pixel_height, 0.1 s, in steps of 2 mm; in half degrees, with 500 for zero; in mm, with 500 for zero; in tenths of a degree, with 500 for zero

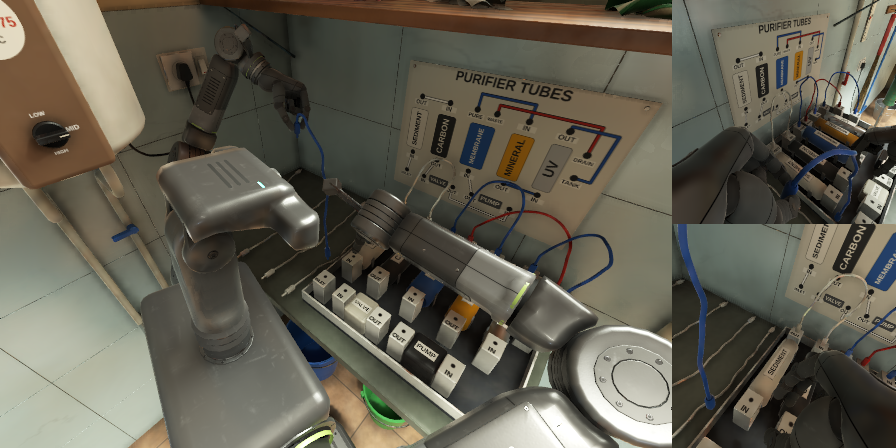R 56 464 481, -29 94 20, 56 0 83, 30, tips 15 24 124, 23 69 126, 6 69 125, -10 41 66, -21 39 60. L -94 282 697, 19 80 -57, -95 0 -31, 3, tips 15 -34 124, 16 -58 124, 7 -46 63, -10 -43 55, -22 -42 50. Base. Camera 1569, 0 65 76, 100 0 0

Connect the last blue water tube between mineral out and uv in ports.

R360243548500500500501t500500500i500500500m500500500l500500500 L296124644500500500497t501488496i502512496m500500499r500500500l500500500 B500500500
